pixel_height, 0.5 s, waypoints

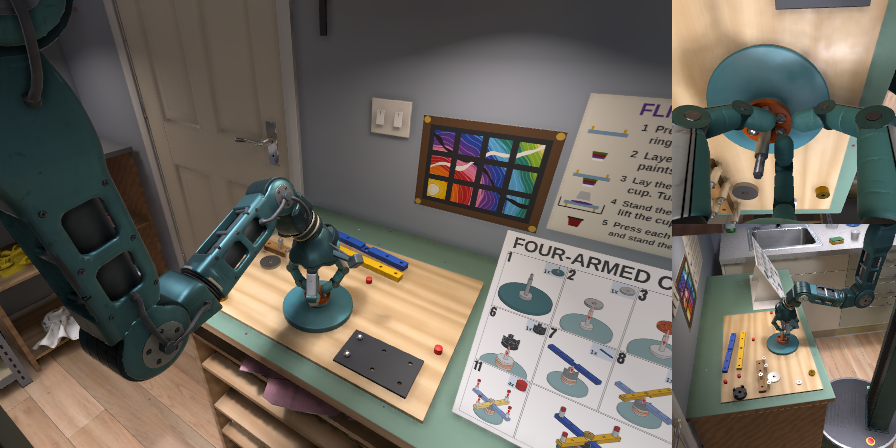R -44 483 549, 0 100 0, -90 0 -43, 19, tips 0 -18 137, 15 9 136, -16 9 137. Base. Camera 547, -1 50 87, 100 1 0

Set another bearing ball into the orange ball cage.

R334320064500528500500t500500500i501500500m500500499 B500500500
